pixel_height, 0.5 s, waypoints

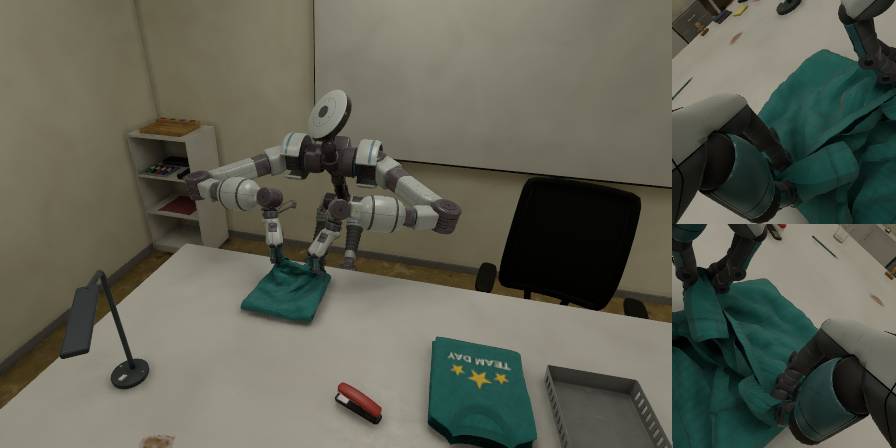R -229 944 1401, -1 100 10, 9 10 -99, 0, tips 21 55 150, 32 68 154, 6 66 152. L -48 941 1325, 6 100 7, 57 -9 81, 1, tips 23 -48 152, 31 -71 155, 5 -69 154. Base. Camera 1051, 1 49 87, 100 -1 0

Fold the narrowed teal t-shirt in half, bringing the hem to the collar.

R279258077506497500500t504524488i496482492m500494497 L322270080506503496499t502470487i498523490m501510495 B501500500
